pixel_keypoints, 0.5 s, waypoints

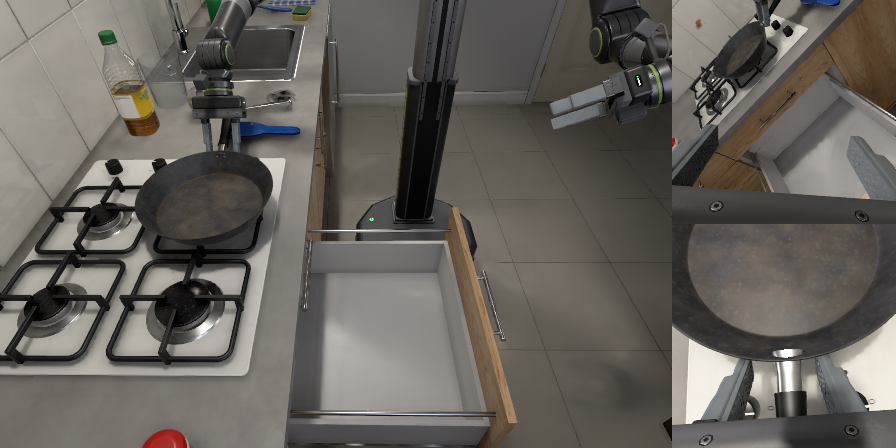R -263 -171 953, 2 97 23, -100 1 3, 52. L 385 -187 704, -85 24 46, 48 -1 88, 110. Camera 1550, -3 -70 -71

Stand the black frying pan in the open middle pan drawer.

R383316503402395502372396502 L803296500
